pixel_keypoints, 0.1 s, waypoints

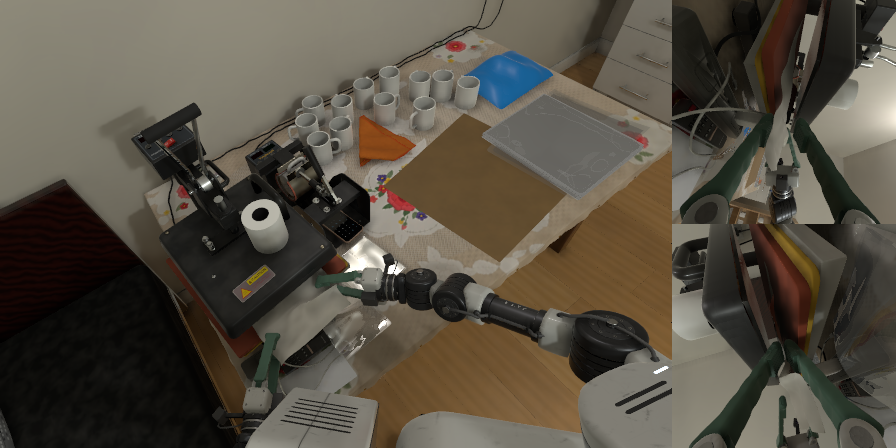R -36 150 995, -93 1 37, 29 65 70, 1. L -142 276 911, 8 -72 69, -13 -69 -71, 29. Camera 1779, -11 -59 -80

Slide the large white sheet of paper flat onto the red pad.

R530591501483585503485590498 L434774482443686487446696478
